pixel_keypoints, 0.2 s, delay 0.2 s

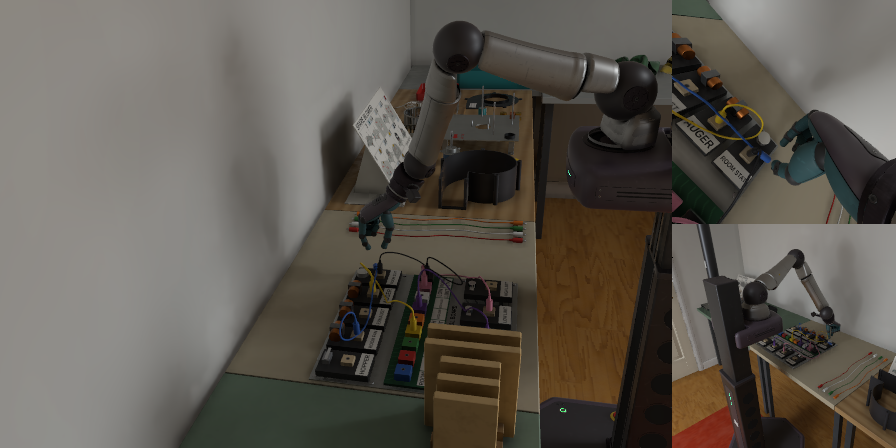R 101 52 1616, 6 88 46, -100 7 1, 13, tips 15 27 125, 15 66 126, 6 44 74, -10 40 66, -22 40 59. Base. Camera 885, -6 -89 -46

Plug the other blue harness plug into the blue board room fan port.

R537482509543545509533546508t500500499i500499499m500500500r500500500l501499500 B500500500
